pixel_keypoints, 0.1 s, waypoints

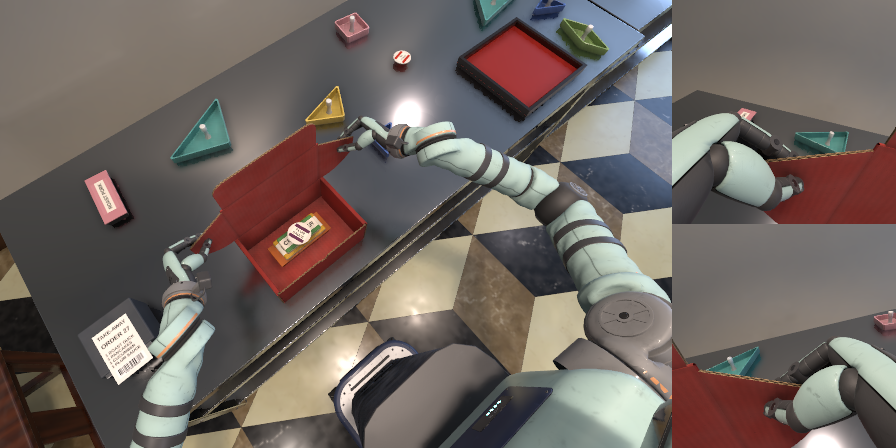R 9 -165 747, -82 39 43, -23 -90 37, 0, tips 12 33 104, 19 42 105, 4 45 105. L -248 32 667, 35 -51 79, 91 38 -17, 0, tips 12 -33 103, 22 -41 105, 4 -46 105. Base. Camera 826, -1 -38 -92

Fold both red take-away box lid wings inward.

R555355486503397493502384493t504520491i497486493m500492496 L336590497381528500371523499t505480491i494511494m500508496 B500500500
